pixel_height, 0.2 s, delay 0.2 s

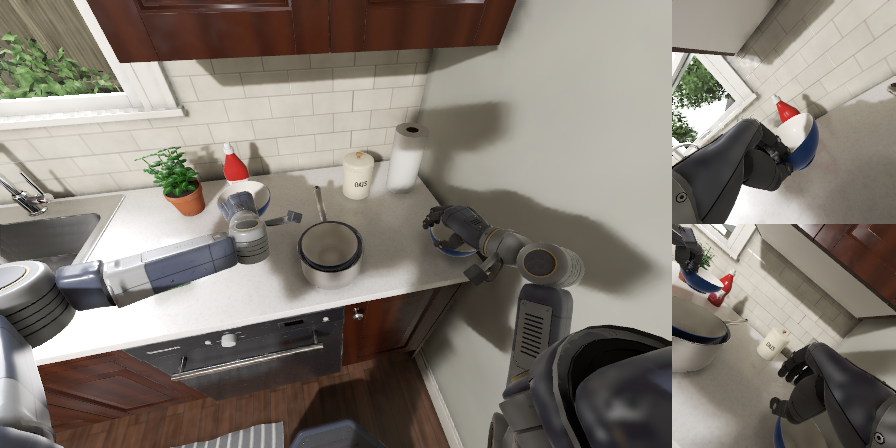R 235 445 404, -20 86 46, -38 -50 77, 32, tips 15 23 125, 21 70 126, 4 70 125, -13 71 122, -28 73 109. L -236 471 495, -23 85 48, 38 53 -76, 0, tips 15 -40 123, 22 -52 126, 4 -55 125, -12 -61 121, -28 -50 109. Camera 603, 0 71 70, 100 0 0

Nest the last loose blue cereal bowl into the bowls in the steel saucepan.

R463237131501533502501t500500500i500500500m500500501r500500500l500500500 L267214178505521502500t505466481i497522488m500509495r500505498l500500500
